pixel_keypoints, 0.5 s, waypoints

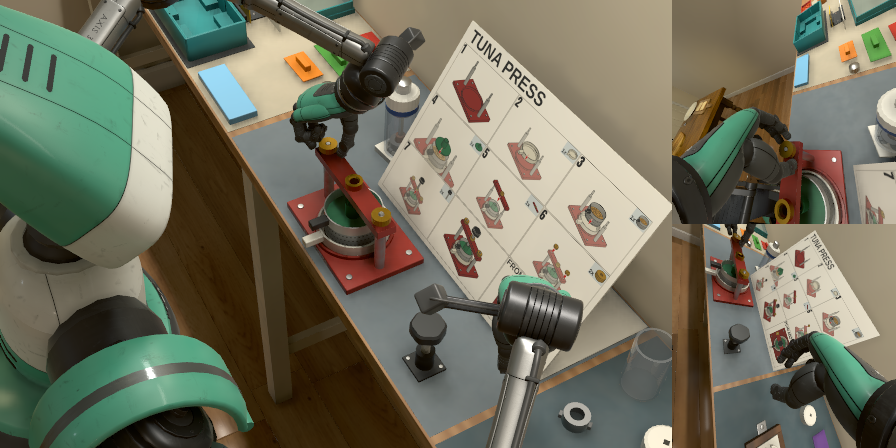R 196 140 1052, 1 68 73, 22 -71 66, 34, tips 15 22 124, 23 71 126, 6 71 125, -10 40 66, -21 39 60. L -12 -119 1355, 2 68 74, 84 39 -38, 32, tips 15 -24 124, 24 -70 125, 6 -71 126, -10 -40 66, -21 -39 59. Base. Camera 1041, -1 -68 -74

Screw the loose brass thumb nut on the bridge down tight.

R683580500666706501671654498t500499500m500500499r500501499l501500499 L489284500503387501479373499t500495500i500504500m500506499r500500499l500500499 B500500500
